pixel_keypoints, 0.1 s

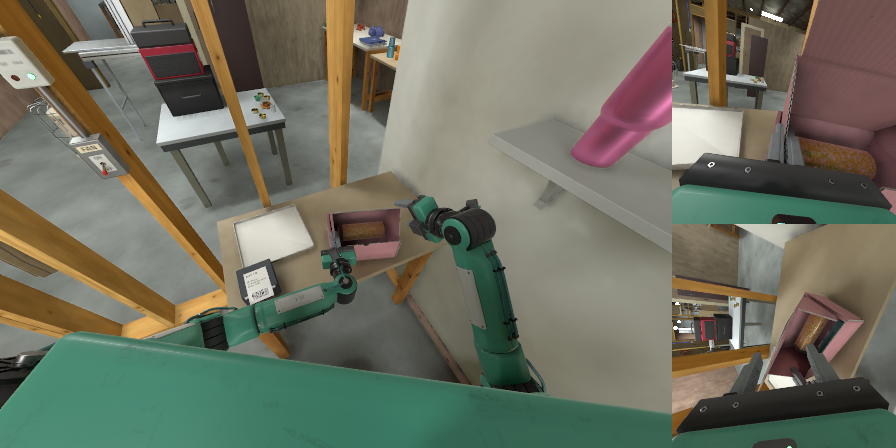R 198 -30 641, -32 -19 93, 54 77 34, 64. L -7 41 804, -15 -73 67, 99 -13 8, 2. Base. Head 7 50. Camera 1590, 0 -64 -76

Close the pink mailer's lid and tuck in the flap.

R589474478556450493567490481 L503558501498516502495516503 B500500500
